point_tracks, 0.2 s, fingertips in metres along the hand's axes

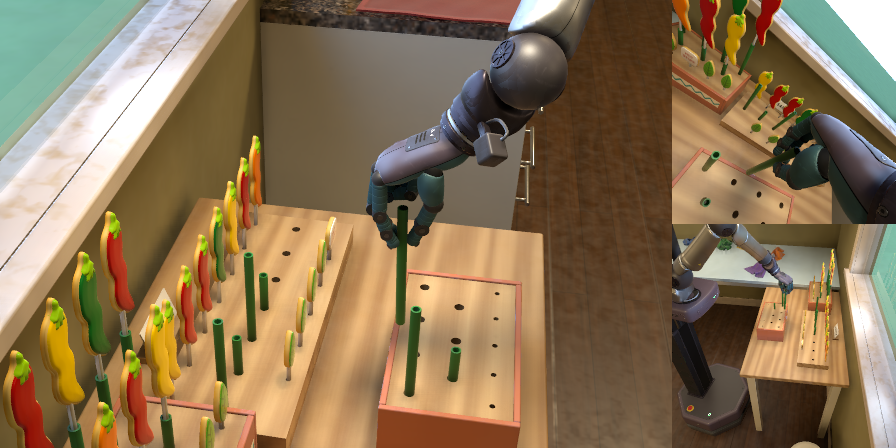R 76 12 1073, -2 83 56, -98 -12 15, 4, tips 14 35 124, 24 56 126, 6 53 125, -10 41 61, -21 39 56. Base. Camera 863, 2 -83 -56
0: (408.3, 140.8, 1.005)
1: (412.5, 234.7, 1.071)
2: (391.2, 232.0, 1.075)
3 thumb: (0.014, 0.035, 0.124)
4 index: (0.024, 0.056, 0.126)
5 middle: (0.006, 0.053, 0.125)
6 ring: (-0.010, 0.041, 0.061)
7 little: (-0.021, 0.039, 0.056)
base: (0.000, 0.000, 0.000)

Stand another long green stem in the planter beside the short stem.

0: (415.1, 155.8, 1.005)
1: (417.6, 248.9, 1.070)
2: (400.1, 246.9, 1.073)
3 thumb: (0.015, 0.039, 0.123)
4 index: (0.023, 0.054, 0.125)
5 middle: (0.006, 0.052, 0.125)
